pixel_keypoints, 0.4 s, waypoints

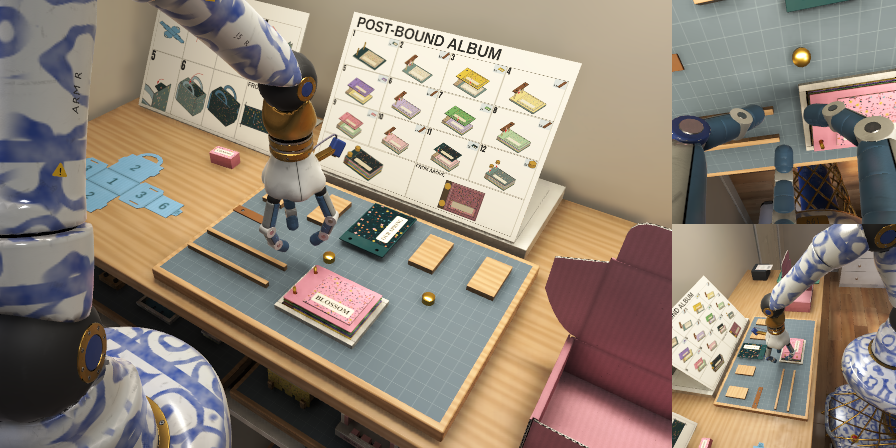R -60 15 868, 0 77 63, 28 61 -74, 39, tips 0 -28 146, 24 14 146, -24 14 146. Base. Camera 658, 0 -78 -63

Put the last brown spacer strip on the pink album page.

R423381567435462557426489567t500503501i496499500m504499500 B500500500
